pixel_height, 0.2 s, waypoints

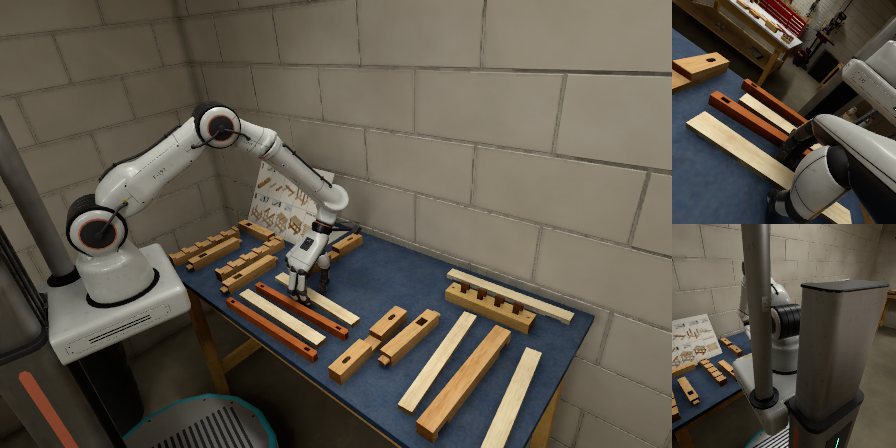R -147 781 1009, 0 100 0, -72 -1 -70, 48, tips 22 32 177, 34 101 178, 9 101 178, -14 57 94, -30 55 84. Base. Camera 804, -5 47 88, 100 10 0

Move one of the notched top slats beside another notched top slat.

R313292024500500500497t500503500i500498500m500498500r500500500l501500501
